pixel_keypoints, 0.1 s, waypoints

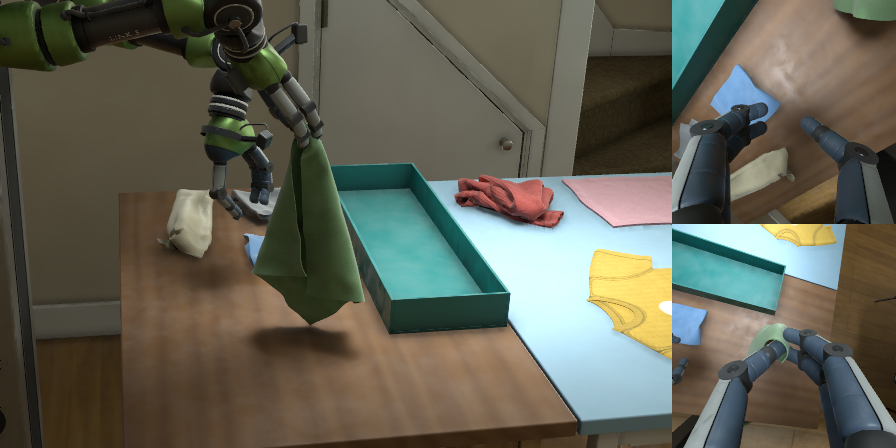R -43 -125 1443, 53 74 41, 46 15 -88, 0, tips 0 -4 146, 12 8 148, -12 5 147. L -144 -35 1705, 22 88 42, -61 46 -64, 36, tips 0 27 145, 12 -26 147, -12 -26 146. Base. Camera 788, 4 -92 -39

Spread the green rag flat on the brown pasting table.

R421257502465362503468366502t500516492i500487494m500488494 L393366500398480499423455501t500500500i500500500m500499500 B500500500
